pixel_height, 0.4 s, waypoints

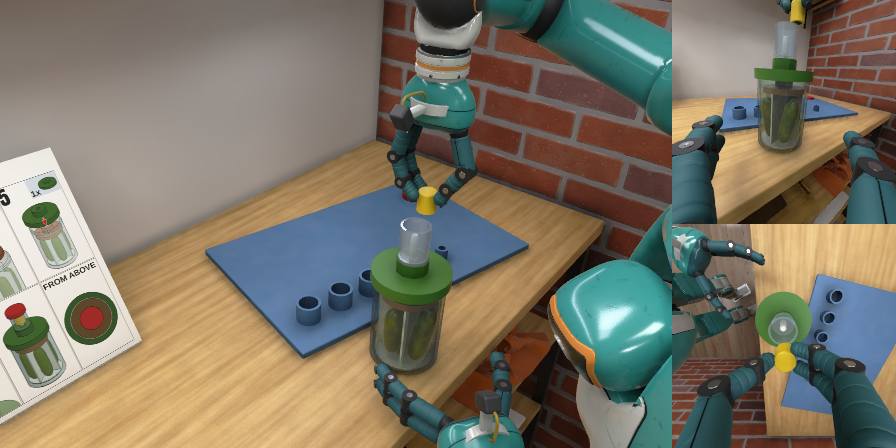R 123 350 652, 1 100 0, -78 0 62, 17, tips 0 -18 146, 12 15 147, -12 17 147. L 139 529 518, -22 3 98, 98 -1 22, 126, tips 0 75 145, 12 -74 147, -12 -74 146. Base. Camera 609, 1 53 85, 100 -2 0

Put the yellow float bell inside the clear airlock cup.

R424193257498500501485t500505498i500496499m500493498 L441370081500500500500t500500500i500500500m500501500 B500500500
